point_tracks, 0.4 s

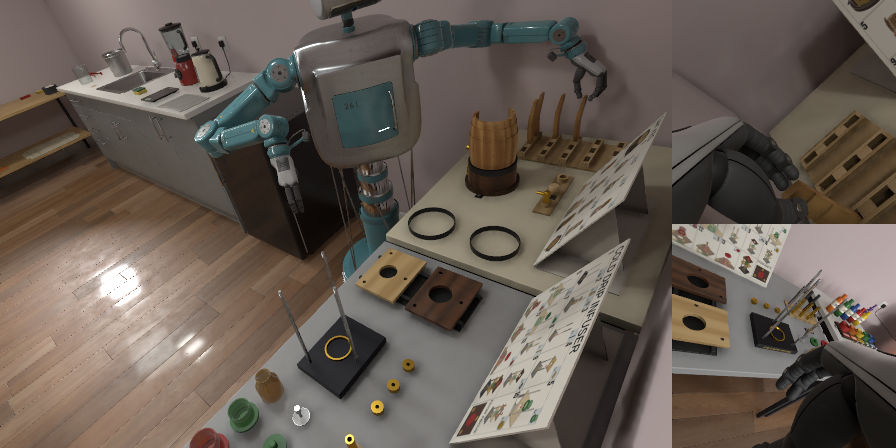R -112 -66 1150, 21 77 60, 11 59 -80, 59, tips 15 10 124, 24 84 125, 6 84 125. L 834 -429 1311, 18 76 62, -76 -30 58, 18, tips 15 -30 124, 24 -64 126, 7 -63 126. Base. Camera 1575, -21 -77 -60
0: (285.2, 165.1, 1.078)
1: (296.3, 193.3, 1.182)
2: (297.3, 208.0, 1.118)
3: (0.015, 0.010, 0.124)
4: (0.024, 0.084, 0.125)
5: (0.006, 0.084, 0.125)
10: (593.3, 57.5, 1.236)
11: (578.4, 93.7, 1.322)
12: (591.4, 95.0, 1.300)
13: (0.015, -0.030, 0.124)
14: (0.024, -0.064, 0.126)
15: (0.007, -0.063, 0.126)
base: (0.000, 0.000, 0.000)

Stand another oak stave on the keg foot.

0: (285.2, 165.1, 1.078)
1: (296.3, 193.3, 1.182)
2: (297.3, 208.1, 1.118)
3: (0.015, 0.009, 0.124)
4: (0.024, 0.085, 0.125)
10: (592.9, 59.7, 1.240)
11: (578.4, 95.7, 1.326)
12: (590.9, 96.9, 1.304)
13: (0.015, -0.032, 0.125)
14: (0.024, -0.061, 0.126)
15: (0.007, -0.061, 0.126)
